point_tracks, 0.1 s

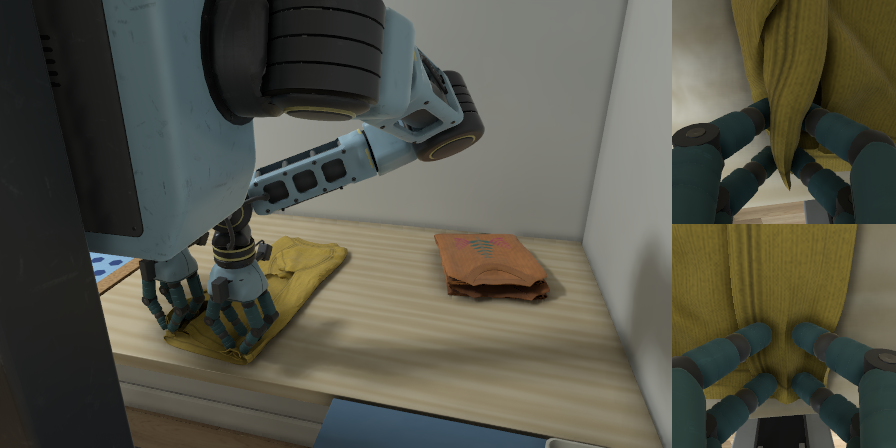R -143 176 758, 2 93 38, 92 13 -36, 12, tips 19 -15 130, 19 13 130, -19 13 130, -19 -13 130. L -263 153 808, 2 92 38, 89 16 -43, 0, tips 19 8 132, 19 -8 132, -19 -8 133, -19 8 133. Base. Camera 465, -2 -93 -38
0: (235.5, 267.4, 0.713)
1: (234.2, 334.1, 0.764)
2: (251.6, 338.4, 0.753)
3: (0.019, -0.015, 0.130)
4: (0.019, 0.013, 0.130)
5: (-0.019, 0.013, 0.130)
6: (-0.019, -0.013, 0.130)
10: (165.4, 249.9, 0.762)
11: (180.6, 316.9, 0.804)
12: (171.6, 313.9, 0.812)
13: (0.019, 0.008, 0.132)
14: (0.019, -0.008, 0.132)
15: (-0.019, -0.008, 0.133)
16: (-0.019, 0.008, 0.133)
base: (0.000, 0.000, 0.000)

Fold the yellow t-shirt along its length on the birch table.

0: (235.6, 267.6, 0.713)
1: (234.1, 334.3, 0.764)
2: (251.8, 338.7, 0.753)
10: (164.8, 248.3, 0.761)
11: (180.0, 315.5, 0.803)
12: (171.0, 312.5, 0.811)
13: (0.019, -0.024, 0.110)
14: (0.019, 0.037, 0.094)
15: (-0.019, 0.036, 0.095)
16: (-0.019, -0.035, 0.095)
